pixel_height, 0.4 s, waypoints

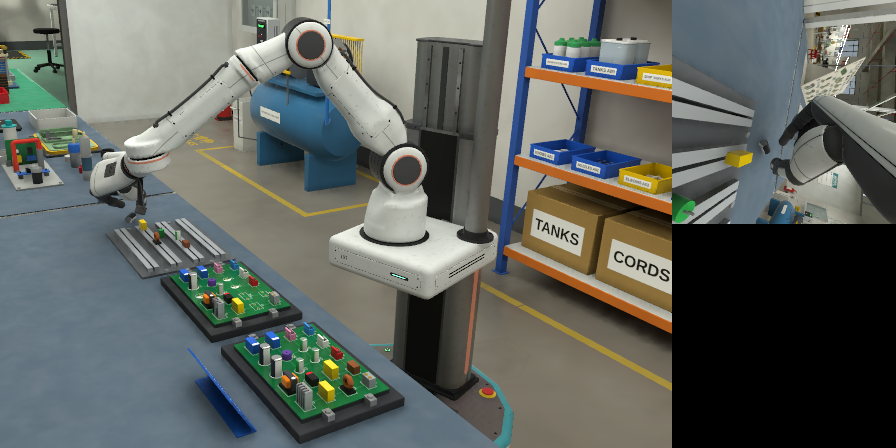R -502 553 1618, 9 64 77, -99 1 11, 14, tips 21 41 177, 24 92 178, 7 62 106, -14 57 94, -30 56 85. Base. Camera 605, 1 35 94, 100 -3 0

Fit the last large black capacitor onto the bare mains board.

R128205042502498500501t500500500i501501501m498500499r500500500l500500500 B500500500
